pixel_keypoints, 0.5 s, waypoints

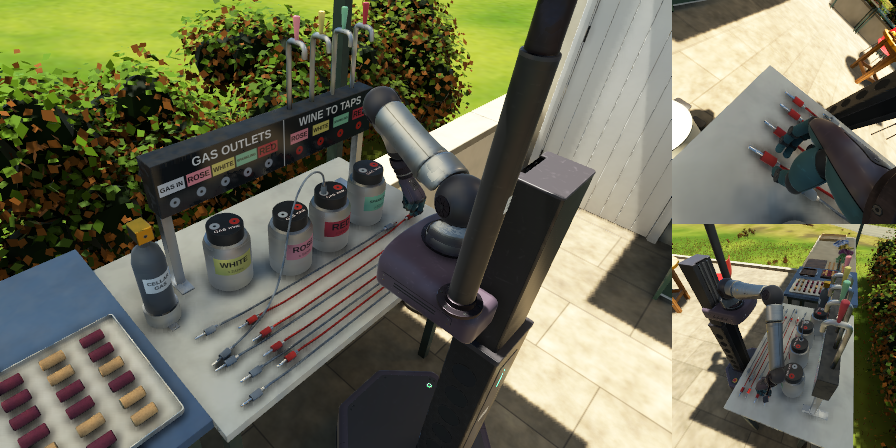R 263 -55 1609, -16 65 74, 70 60 -38, 19, tips 15 29 124, 24 64 125, 7 64 125, -10 40 66, -21 39 59. Base. Camera 993, 5 -78 -62

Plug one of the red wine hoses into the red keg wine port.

R581453513566482514576495511t500500500i500501500m500500500r500499499l500500500 B500500500
